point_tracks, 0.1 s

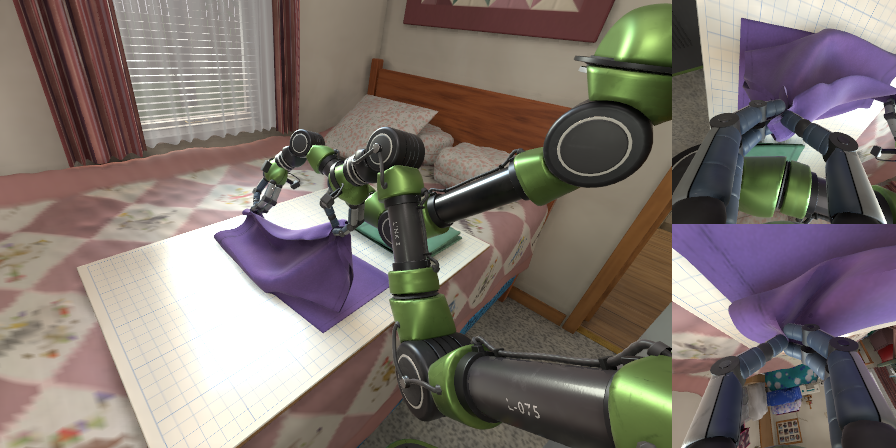R -229 -47 934, -50 87 3, 59 36 -72, 0, tips 0 -4 140, 12 8 144, -12 6 144. L 3 5 713, -19 72 67, -76 -54 37, 0, tips 0 5 140, 12 -7 144, -12 -8 144. Base. Camera 614, 9 -84 -53
0: (276.0, 170.5, 0.930)
1: (254.2, 205.7, 0.941)
2: (257.0, 207.9, 0.927)
3: (0.000, -0.004, 0.140)
4: (0.012, 0.008, 0.144)
5: (-0.012, 0.006, 0.144)
10: (348.0, 181.0, 0.633)
11: (332.9, 222.7, 0.716)
12: (339.9, 227.6, 0.709)
13: (0.000, 0.005, 0.140)
14: (0.012, -0.007, 0.144)
15: (-0.012, -0.008, 0.144)
base: (0.000, 0.000, 0.000)

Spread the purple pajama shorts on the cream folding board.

0: (275.9, 170.5, 0.930)
1: (254.1, 205.7, 0.941)
2: (256.9, 207.9, 0.927)
3: (0.000, 0.016, 0.128)
4: (0.012, -0.012, 0.134)
5: (-0.012, -0.010, 0.135)
10: (347.8, 180.9, 0.633)
11: (332.7, 222.6, 0.717)
12: (339.7, 227.5, 0.709)
13: (0.000, -0.016, 0.128)
14: (0.012, 0.011, 0.134)
15: (-0.012, 0.013, 0.133)
base: (-0.017, -0.030, 0.000)
